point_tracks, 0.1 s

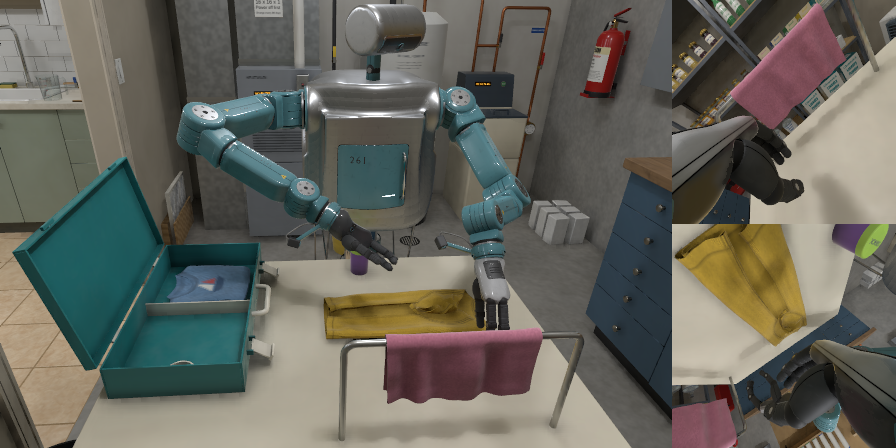R 96 78 924, 59 49 -65, 61 25 75, 34, tips 15 22 125, 21 71 125, 4 72 126. L 295 206 880, 0 95 31, -8 -31 95, 34, tips 15 -22 124, 21 -71 125, 4 -71 126. Base. Camera 1477, 1 -89 -45
0: (346.3, 231.9, 1.001)
1: (374.3, 258.3, 0.903)
2: (388.4, 263.2, 0.944)
3: (0.015, 0.022, 0.125)
4: (0.021, 0.071, 0.125)
5: (0.004, 0.072, 0.126)
10: (491.5, 271.9, 0.843)
11: (479.4, 320.6, 0.906)
12: (490.5, 335.3, 0.854)
13: (0.015, -0.022, 0.124)
14: (0.021, -0.071, 0.125)
15: (0.004, -0.071, 0.126)
base: (0.000, 0.000, 0.000)

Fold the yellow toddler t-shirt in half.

0: (343.8, 229.7, 0.999)
1: (357.7, 269.6, 0.909)
2: (376.9, 270.7, 0.944)
10: (491.6, 271.9, 0.843)
11: (479.5, 320.6, 0.906)
12: (490.5, 335.3, 0.854)
15: (0.004, -0.072, 0.126)
